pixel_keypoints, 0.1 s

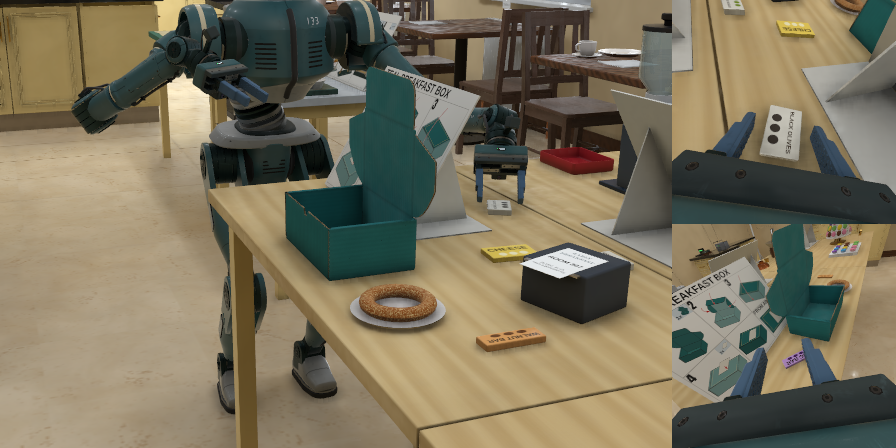R -169 -257 1829, 74 53 -41, -59 24 -77, 46. L 340 -58 1863, -11 82 -57, -99 -5 12, 72. Base. Camera 543, 0 -95 -31

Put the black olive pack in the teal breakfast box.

R377271500 L662400500640465500684467500 B500500500
